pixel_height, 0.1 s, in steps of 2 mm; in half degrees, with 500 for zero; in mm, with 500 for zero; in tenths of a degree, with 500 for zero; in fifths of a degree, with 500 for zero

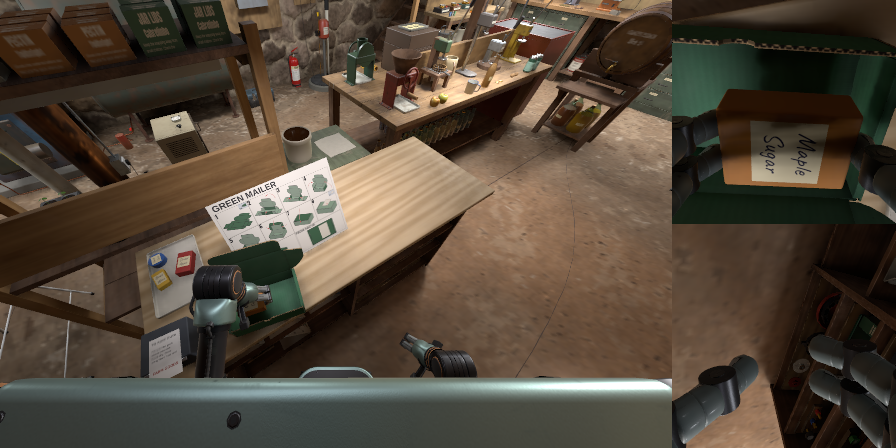R 247 805 110, -3 96 29, -77 -21 60, 30, tips 0 -24 146, 12 23 147, -12 23 147. L -247 657 207, -6 99 14, -94 -1 -35, 70, tips 0 45 145, 12 -41 146, -12 -41 147. Base. Head 0 53. Camera 1619, 0 80 60, 100 0 0

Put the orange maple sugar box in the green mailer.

R413348407500500500500t500500500i500499500m500499500 L253302480501500500485t500483498i500513498m500514499 B500500500
